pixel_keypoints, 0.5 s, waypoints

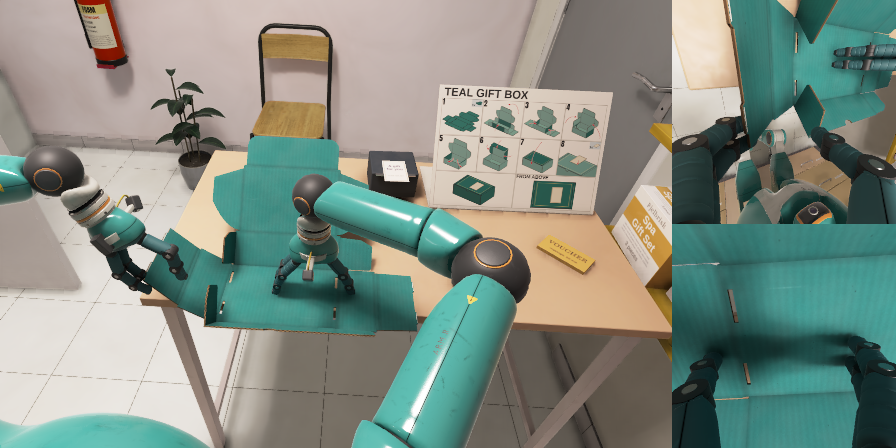R -45 126 843, -4 73 68, -100 -6 1, 126, tips 0 -75 146, 12 74 147, -12 74 147. L -300 93 725, 43 72 55, 90 -26 -36, 57, tips 0 37 146, 12 -38 147, -12 -36 147. Base. Camera 667, 4 -75 -66

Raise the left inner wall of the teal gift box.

R478541509511607506444600506t500512504i500487504m500497502 L317475457382547461349561460t500500500i500503500m500500500 B500500500
